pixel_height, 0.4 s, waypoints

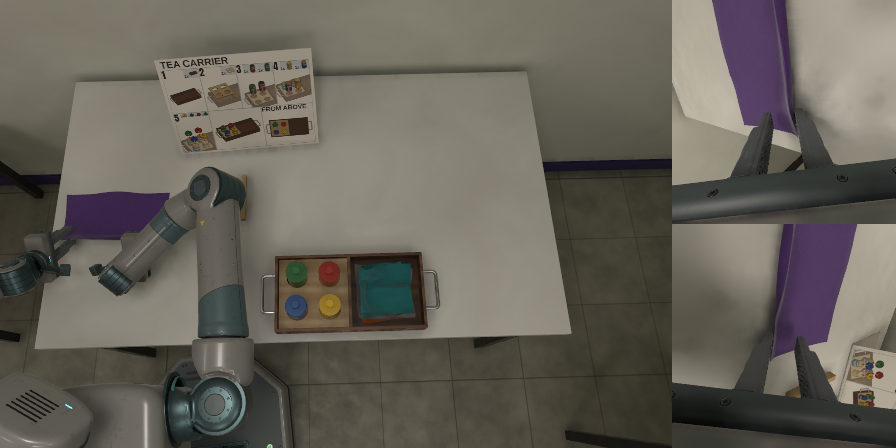R -518 1390 433, 0 76 65, 0 -65 76, 31. L -761 1390 431, 0 76 65, 1 65 -76, 30. Base. Camera 1417, 0 95 32, 100 0 0

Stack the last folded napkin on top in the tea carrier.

R153233029499500499500 L068233028499500500500 B500500500
